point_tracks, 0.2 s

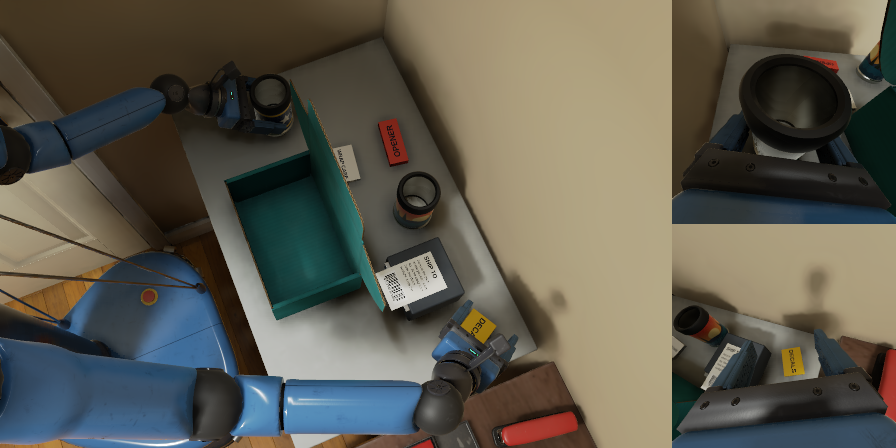R 252 171 1114, 49 -39 78, 78 60 -19, 81. L -125 -238 1379, 84 2 54, 17 94 -30, 83. Base. Camera 1301, 0 -31 -95
0: (461.4, 365.7, 1.021)
1: (461.6, 306.6, 1.124)
2: (511.2, 344.9, 1.105)
10: (219.9, 100.1, 1.313)
11: (277.8, 129.6, 1.363)
12: (270.9, 85.5, 1.394)
base: (0.000, 0.000, 0.000)

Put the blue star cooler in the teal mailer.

0: (460.9, 365.9, 1.020)
1: (461.3, 306.8, 1.123)
2: (510.9, 345.2, 1.104)
10: (201.1, 97.9, 1.289)
11: (260.4, 126.4, 1.340)
12: (254.6, 84.5, 1.367)
